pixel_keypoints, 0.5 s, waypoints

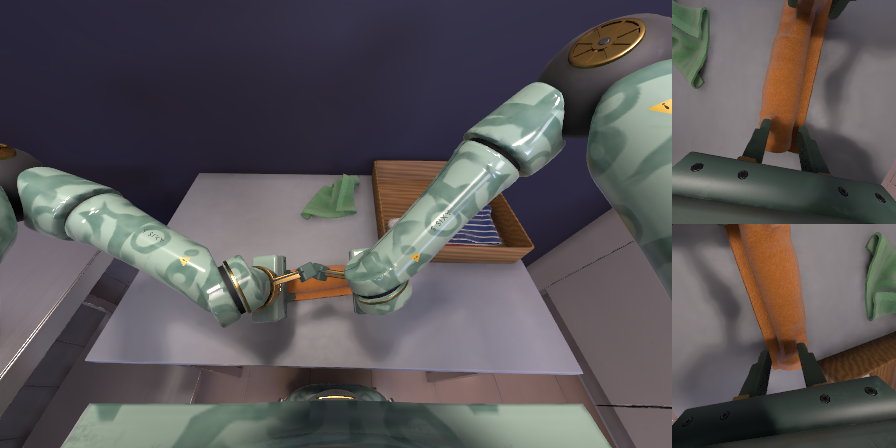R 50 128 504, -3 26 97, -8 -96 26, 37. L -103 138 498, 17 24 96, 8 96 -26, 37. Base. Head 0 52. Camera 1338, 0 -62 -79

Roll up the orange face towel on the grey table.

R523554498520604463515555499 L417563472446594468446554478 B500500500 E501500
